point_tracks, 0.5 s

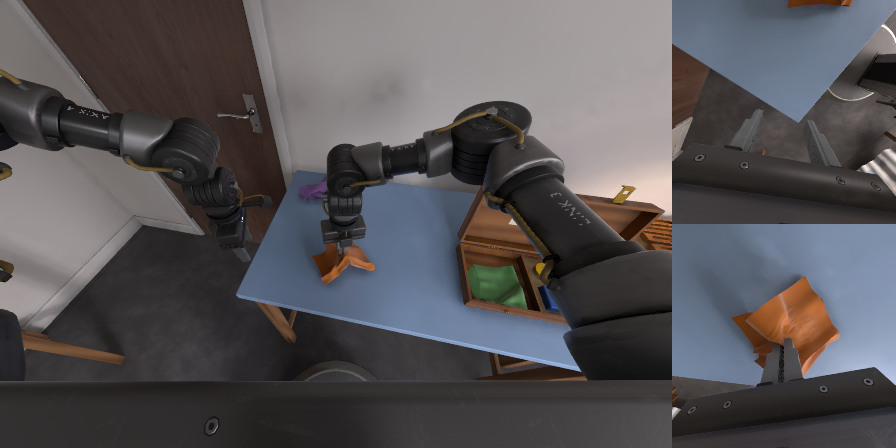R 18 73 662, 0 62 78, 98 -14 12, 3. L -235 59 586, 0 62 78, 17 77 -61, 57. Base. Head 0 52. Camera 648, 0 -62 -78
0: (342.2, 222.6, 0.567)
1: (337.2, 248.5, 0.660)
2: (344.8, 247.3, 0.663)
10: (227.7, 215.8, 0.491)
11: (244.0, 258.2, 0.562)
12: (246.1, 233.6, 0.609)
base: (0.000, 0.000, 0.000)
head: (-0.001, 0.901)

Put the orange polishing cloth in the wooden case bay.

0: (350.0, 203.5, 0.539)
1: (344.1, 233.3, 0.632)
2: (351.2, 232.2, 0.634)
10: (227.8, 215.8, 0.492)
11: (244.0, 258.2, 0.562)
12: (246.1, 233.6, 0.609)
head: (0.000, 0.901)
